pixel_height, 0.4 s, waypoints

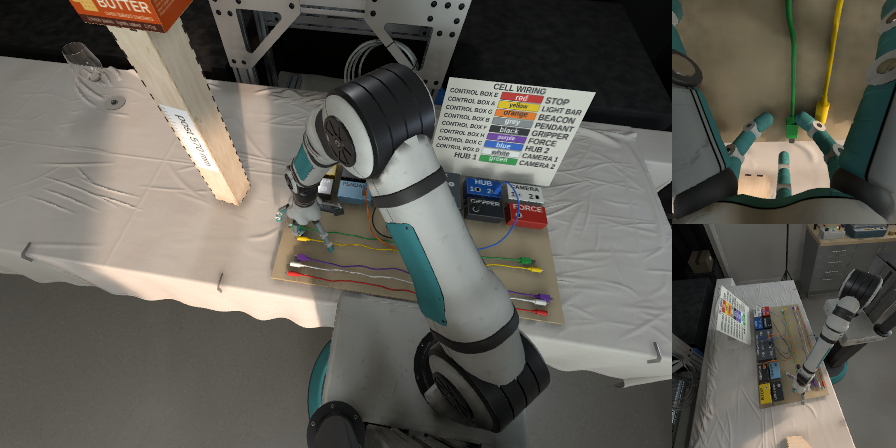R -93 839 445, -6 100 2, -91 -5 -41, 135, tips 0 -118 127, 112 -36 129, 14 18 147, -50 69 147, -21 -7 147. Base. Camera 869, 0 88 47, 100 0 0

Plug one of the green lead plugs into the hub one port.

R296223030500502500500t500500500i500500500m500500500r500500500l500500500 B500500500
